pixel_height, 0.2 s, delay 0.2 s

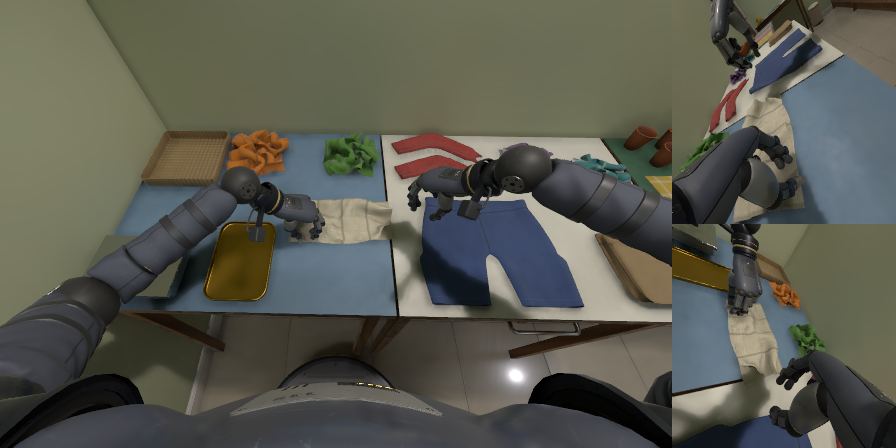R 200 502 360, 0 100 0, -70 0 71, 30, tips 15 24 124, 24 69 126, 6 70 125, -10 40 66, -21 39 60. L -77 597 353, 0 100 0, -98 0 -21, 20, tips 15 -29 124, 24 -64 125, 6 -64 125, -10 -40 66, -21 -39 59. Base. Head 0 57. Camera 615, 0 84 54, 100 0 0

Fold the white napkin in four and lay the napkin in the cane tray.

R424209113500500500501i500500500m500500500r500500500l501500500 L304234015500500500503t500505500i500495500m500495500r500500500l500500500 B500500500
